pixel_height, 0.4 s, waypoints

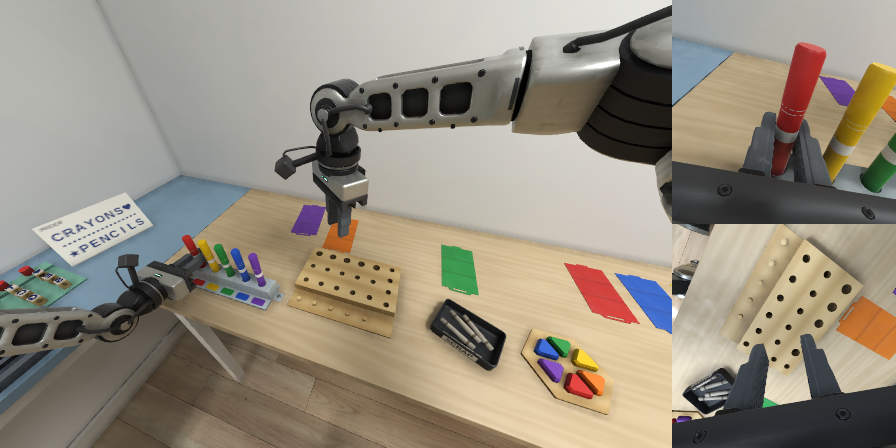R 4 284 336, 0 100 0, -48 0 88, 32. L -356 441 398, 31 15 94, 95 0 -31, 17. Base. Head 5 40. Camera 515, 0 64 76, 100 0 0

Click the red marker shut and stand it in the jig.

R337223231 L202258056497500501483 B500500500
